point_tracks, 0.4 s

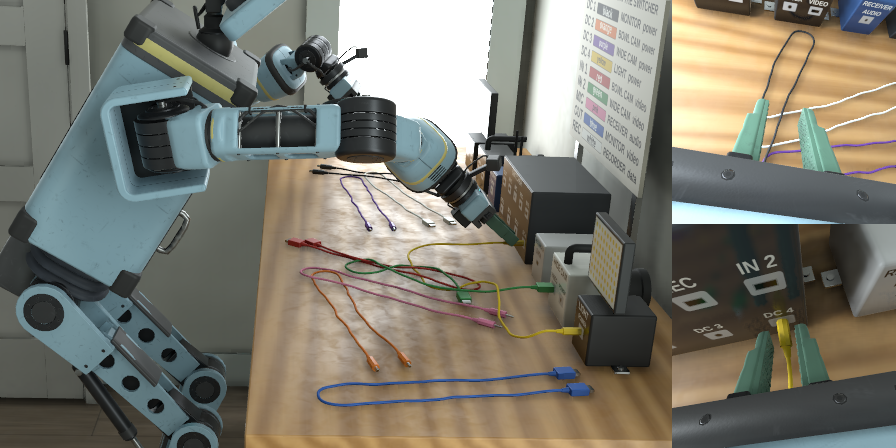R 329 22 1895, 73 64 25, 4 33 -94, 23. L 89 -246 2341, 68 72 15, -11 30 -95, 30. Base. Camera 679, 4 -94 -33
0: (464.4, 193.9, 1.864)
1: (505.9, 230.9, 1.915)
2: (510.4, 238.6, 1.875)
10: (338.1, 80.6, 2.323)
11: (372.1, 120.4, 2.317)
12: (373.7, 116.1, 2.364)
base: (0.000, 0.000, 0.000)

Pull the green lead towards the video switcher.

0: (448.2, 170.1, 1.813)
1: (483.7, 204.6, 1.890)
2: (496.8, 216.0, 1.829)
10: (337.9, 80.5, 2.323)
11: (372.0, 120.3, 2.317)
12: (373.6, 116.0, 2.364)
